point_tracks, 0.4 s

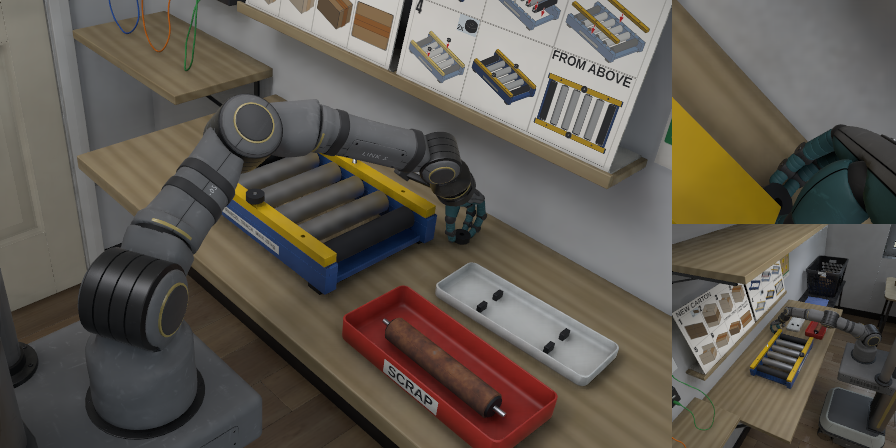R 216 15 1332, -5 83 56, 76 -33 56, 25, tips 13 19 104, 18 56 105, 4 57 106. Base. Camera 766, 5 -83 -56
0: (470.2, 171.7, 1.265)
1: (450.9, 236.0, 1.319)
2: (468.2, 227.1, 1.344)
3: (0.013, 0.019, 0.104)
4: (0.018, 0.056, 0.105)
5: (0.004, 0.057, 0.106)
base: (0.000, 0.000, 0.000)

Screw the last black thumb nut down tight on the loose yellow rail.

0: (473.4, 153.9, 1.246)
1: (456.8, 218.4, 1.304)
2: (468.5, 212.7, 1.321)
3: (0.014, 0.030, 0.102)
4: (0.018, 0.050, 0.104)
5: (0.004, 0.051, 0.104)
